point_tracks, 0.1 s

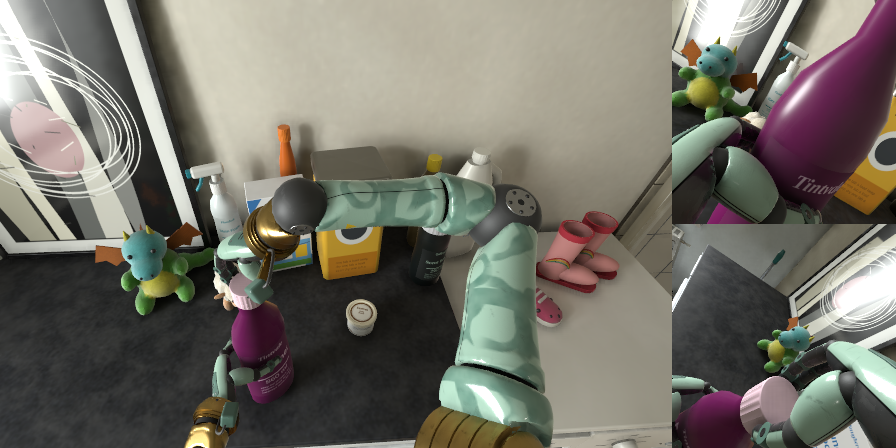R -127 88 486, 0 74 67, -87 -33 37, 39, tips 13 13 104, 18 65 105, 3 64 105. L -127 218 603, 70 -25 67, 69 48 -54, 58, tips 13 -7 105, 17 -79 107, 3 -76 105. Camera 716, 0 -74 -67
0: (228.5, 221.9, 0.406)
1: (262.0, 293.4, 0.475)
2: (230.1, 276.9, 0.497)
3: (0.013, 0.013, 0.104)
4: (0.018, 0.065, 0.105)
5: (0.003, 0.064, 0.105)
10: (197.0, 386.0, 0.523)
11: (276.2, 362.5, 0.582)
12: (250.4, 332.5, 0.624)
13: (0.013, -0.007, 0.105)
14: (0.017, -0.079, 0.107)
15: (0.003, -0.076, 0.105)

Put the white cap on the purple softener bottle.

0: (230.6, 229.9, 0.415)
1: (259.2, 296.9, 0.487)
2: (235.5, 284.6, 0.503)
3: (0.015, 0.038, 0.098)
4: (0.018, 0.048, 0.102)
5: (0.003, 0.056, 0.103)
10: (196.6, 386.0, 0.522)
11: (273.4, 359.6, 0.586)
12: (252.3, 335.2, 0.620)
13: (0.013, -0.028, 0.103)
14: (0.017, -0.074, 0.108)
15: (0.003, -0.066, 0.104)
